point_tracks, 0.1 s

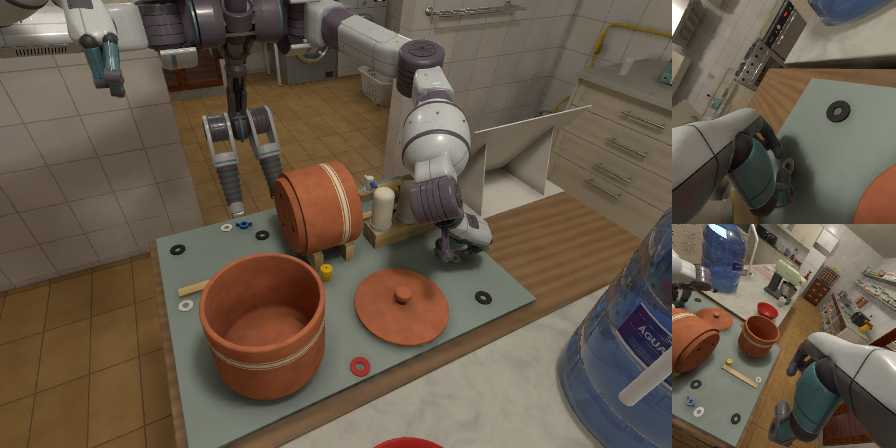R -398 -243 677, -2 77 64, 43 58 -69, 29, tips 24 24 133, 25 92 135, 9 54 93. L 290 74 899, -8 50 86, -98 11 -15, 7, tips 24 -37 133, 27 -74 134, 8 -55 81. Base. Camera 656, 2 -77 -64
0: (91.9, 16.7, 0.600)
1: (117.5, 86.1, 0.693)
2: (118.3, 95.0, 0.660)
3: (0.024, 0.024, 0.133)
4: (0.025, 0.092, 0.135)
5: (0.009, 0.054, 0.093)
10: (474.0, 229.1, 0.796)
11: (448.9, 253.9, 0.897)
12: (459.2, 252.5, 0.901)
13: (0.024, -0.037, 0.133)
14: (0.027, -0.074, 0.134)
15: (0.008, -0.055, 0.081)
base: (0.000, 0.000, 0.000)

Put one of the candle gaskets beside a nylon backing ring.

0: (91.8, 16.4, 0.600)
1: (117.4, 85.9, 0.693)
2: (118.2, 94.7, 0.660)
4: (0.025, 0.092, 0.134)
5: (0.008, 0.054, 0.093)
10: (472.4, 219.4, 0.772)
11: (447.7, 245.7, 0.874)
12: (457.2, 244.7, 0.877)
13: (0.024, -0.040, 0.132)
14: (0.027, -0.072, 0.134)
